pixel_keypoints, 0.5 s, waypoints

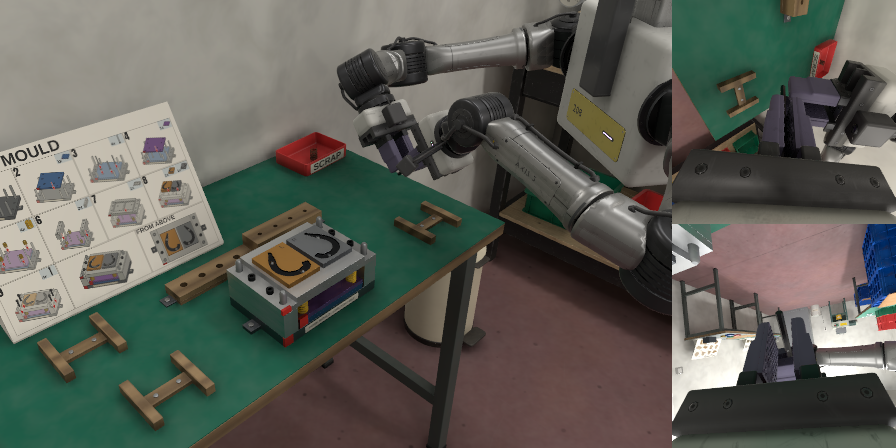R 117 -112 1118, 40 91 -8, 83 -32 47, 18. L 138 -107 1074, -44 28 86, -39 -91 9, 6. Base. Camera 754, 1 -83 -56

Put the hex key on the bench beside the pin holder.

R539323500562415503570409496 L621364500576398500581414500 B500500500
